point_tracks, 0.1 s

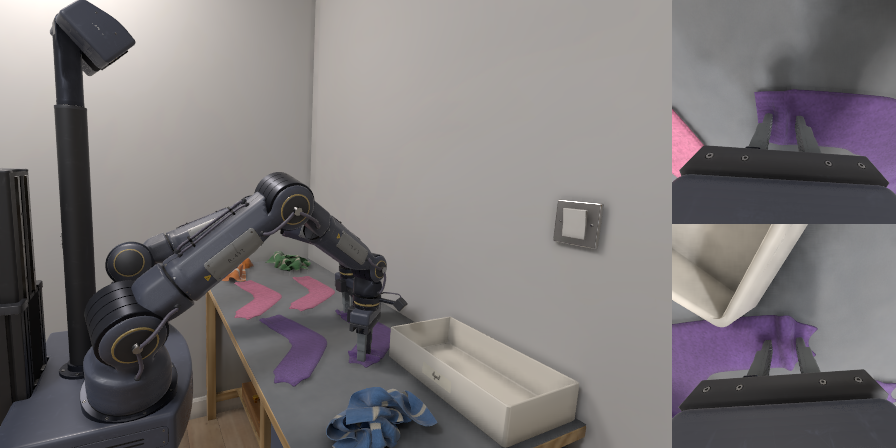R 71 324 972, -4 99 14, -38 12 -92, 33. L 46 282 1247, 2 98 18, 54 14 -83, 33. Base. Camera 1231, 4 -99 -14
0: (365.5, 305.7, 0.955)
1: (366.4, 347.0, 0.996)
2: (359.8, 356.0, 0.947)
10: (348.8, 274.7, 1.225)
11: (354.0, 313.0, 1.226)
12: (344.7, 307.6, 1.269)
base: (0.000, 0.000, 0.000)

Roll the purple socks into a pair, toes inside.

0: (366.0, 306.2, 0.960)
1: (366.5, 347.7, 0.999)
2: (360.5, 355.8, 0.954)
10: (349.9, 276.3, 1.221)
11: (354.9, 314.6, 1.222)
12: (345.9, 309.3, 1.264)
